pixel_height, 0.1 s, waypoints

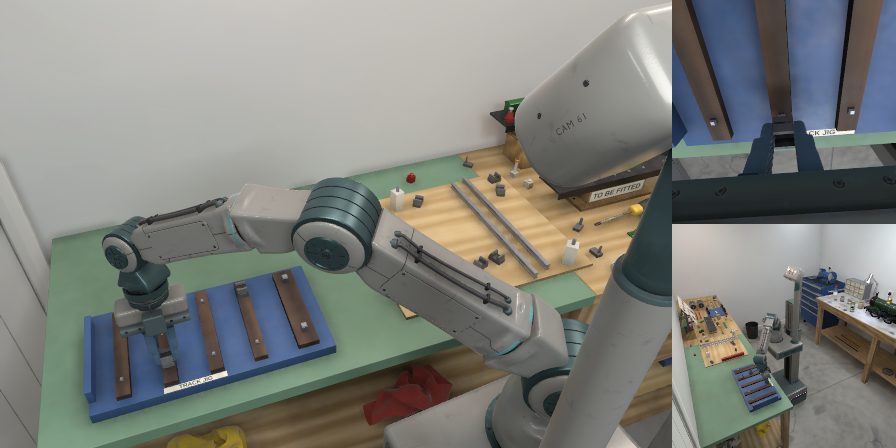R -304 776 606, 6 98 -16, 94 0 34, 20. Camera 846, -1 63 78, 100 1 0

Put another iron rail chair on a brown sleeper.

R165358057500500500480
